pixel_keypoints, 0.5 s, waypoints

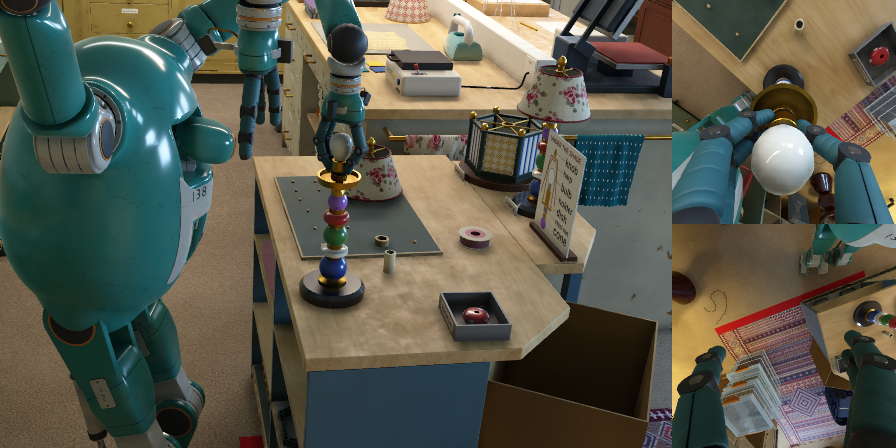R -111 -131 1221, -5 91 42, 13 -41 90, 126, tips 0 -75 146, 12 74 147, -12 74 147. L 8 -117 1684, -6 91 42, 78 30 -54, 21, tips 0 20 146, 12 -18 146, -12 -18 146. Base. Camera 1651, 6 -91 -42

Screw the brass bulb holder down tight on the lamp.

R422234500409386500431337500 L507320500501412500505405500t500481492i500514495m500514495 B500500500
